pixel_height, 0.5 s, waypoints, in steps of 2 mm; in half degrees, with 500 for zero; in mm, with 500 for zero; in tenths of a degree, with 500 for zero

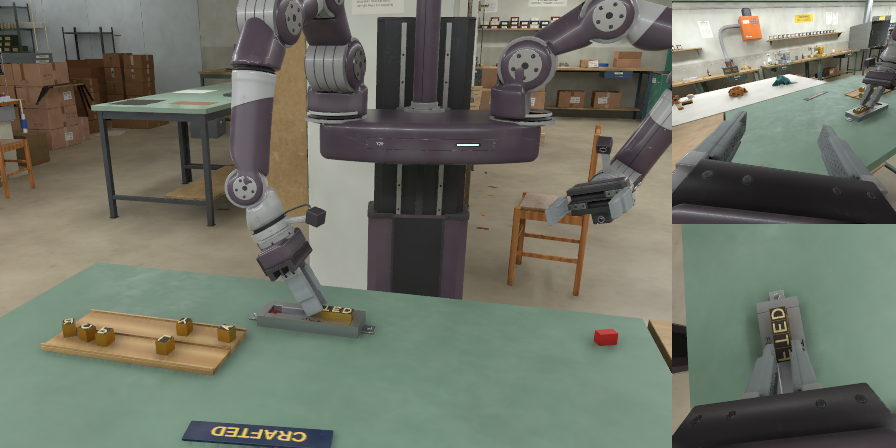R -36 422 881, 49 87 -13, -24 -1 -97, 21. L 411 279 928, -63 7 -77, -72 31 62, 94. Base. Camera 1312, 0 31 95, 100 0 0

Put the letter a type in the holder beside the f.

R315302445500499500511 L581211517500500500500 B500500500
